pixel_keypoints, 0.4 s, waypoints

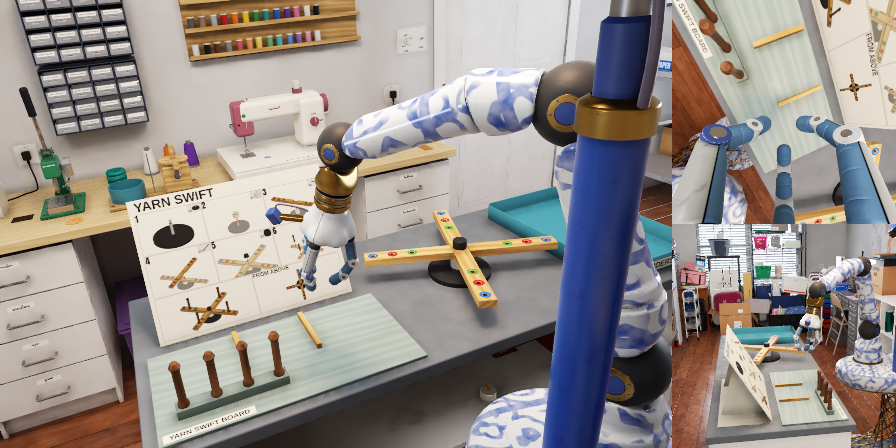R -29 91 930, -15 82 55, 47 -43 77, 34, tips 0 -25 147, 22 12 147, -22 13 146. Base. Camera 641, -8 -91 -42

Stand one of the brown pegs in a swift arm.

R451541445434640444442612447t500501500i500500500m501500500 B500500500
